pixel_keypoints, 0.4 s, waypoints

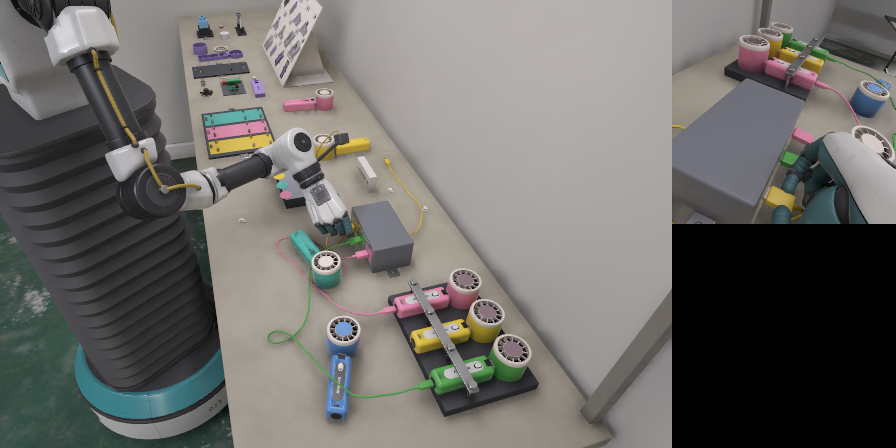R 26 15 1048, 36 62 70, 33 61 -72, 4, tips 17 33 107, 18 60 109, 7 45 62, -10 43 56, -22 42 51. Base. Camera 729, 1 -75 -66

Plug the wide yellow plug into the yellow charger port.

R494454502512503499514510504t504526482i506474479m500500500r500500499l500500500 B500500500
